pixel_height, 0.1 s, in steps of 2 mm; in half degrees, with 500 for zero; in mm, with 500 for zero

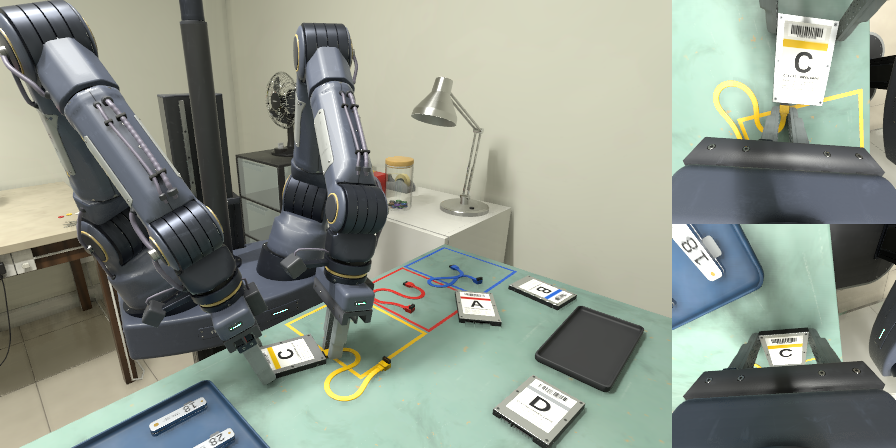R -120 396 499, 30 94 13, -40 0 92, 69. L -11 397 527, -17 98 -5, -40 -2 92, 13. Camera 1262, -1 35 94, 100 1 0

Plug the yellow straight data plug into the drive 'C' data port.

R262356433500500499490 L327347432498500501487
